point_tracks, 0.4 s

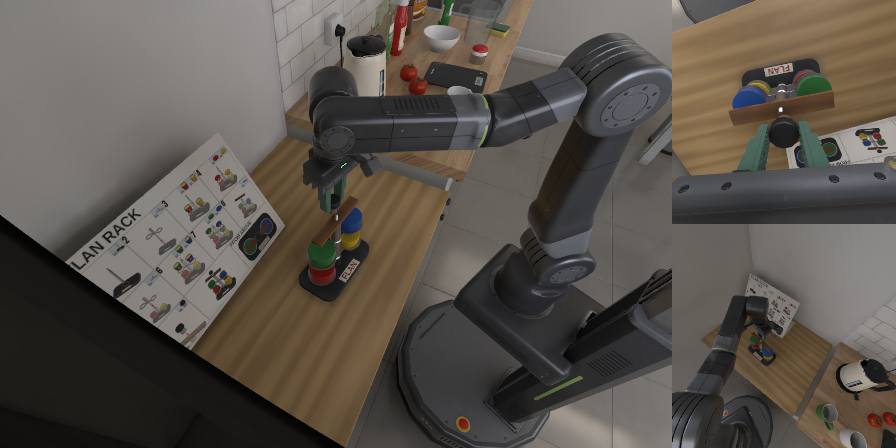R -8 -49 695, -2 62 78, -63 60 -49, 32. Camera 757, 2 -62 -78
0: (331.9, 152.2, 0.601)
1: (339.3, 191.6, 0.708)
2: (322.8, 206.3, 0.682)

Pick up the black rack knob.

0: (337.0, 154.6, 0.600)
1: (342.5, 194.6, 0.705)
2: (329.6, 207.0, 0.684)
